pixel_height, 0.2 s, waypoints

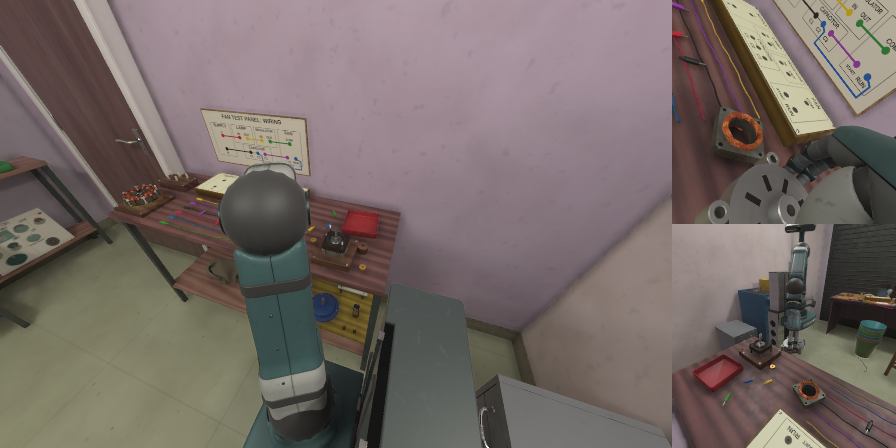R -177 515 635, 1 100 0, -20 0 98, 82, tips 15 -3 124, 21 94 125, 3 94 125. Base. Head -72 39. Camera 650, 0 63 78, 100 0 0

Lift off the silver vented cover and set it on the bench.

R284234084500498500485t501522501i499484501m501492500 B500500500
